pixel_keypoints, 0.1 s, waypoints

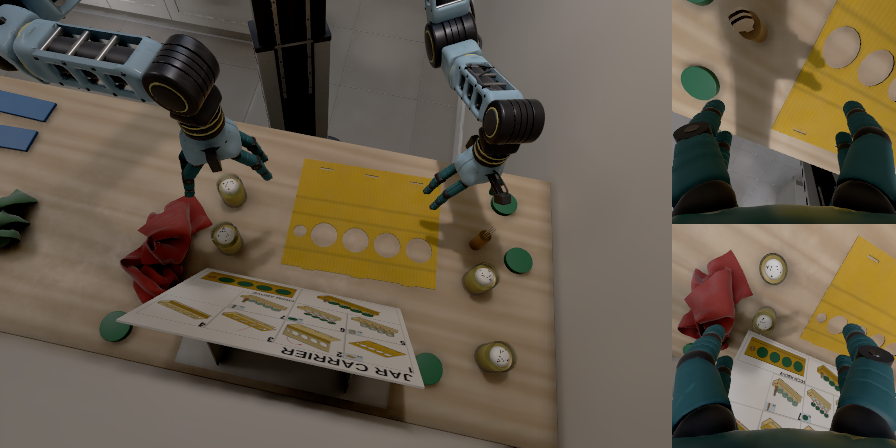R -187 -86 635, -4 39 92, 96 -23 14, 112, tips 19 -66 131, 19 66 131, -19 66 131, -19 -66 131. L 259 -70 768, -4 39 92, -96 23 -14, 112, tips 19 66 131, 19 -66 131, -19 -66 131, -19 66 131. Base. Camera 1648, 4 -39 -92

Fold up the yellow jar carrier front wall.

R375371532354444527429420526 L643410526592465522648445522 B500500500
